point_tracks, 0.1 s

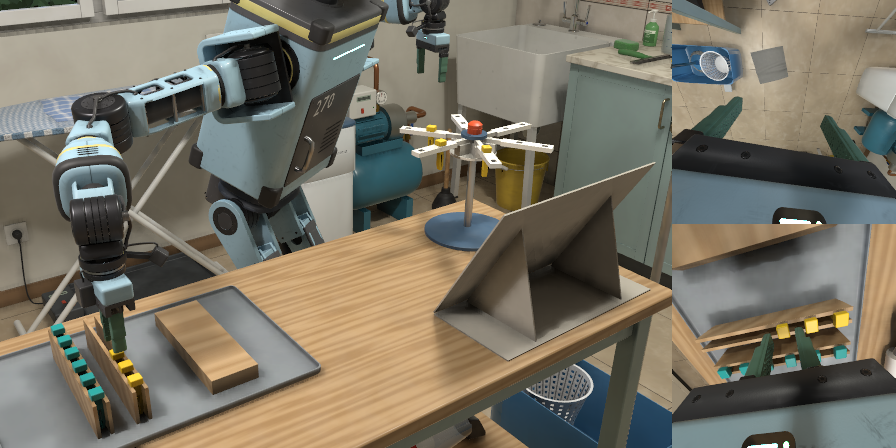R -353 183 1197, 0 91 42, 56 34 -75, 31. L 279 -442 2202, 1 91 42, -41 -38 83, 110. Base. Camera 770, 0 -91 -42
0: (103.9, 271.1, 1.147)
1: (108.6, 330.2, 1.216)
2: (119.3, 344.9, 1.177)
10: (432.0, 31.1, 2.151)
11: (418.8, 67.9, 2.256)
12: (441.7, 77.5, 2.148)
base: (0.000, 0.000, 0.000)

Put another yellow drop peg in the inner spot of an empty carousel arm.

0: (104.3, 273.4, 1.148)
1: (109.0, 332.2, 1.218)
2: (119.5, 347.0, 1.179)
10: (432.0, 31.2, 2.151)
11: (418.8, 67.9, 2.256)
12: (441.7, 77.5, 2.148)
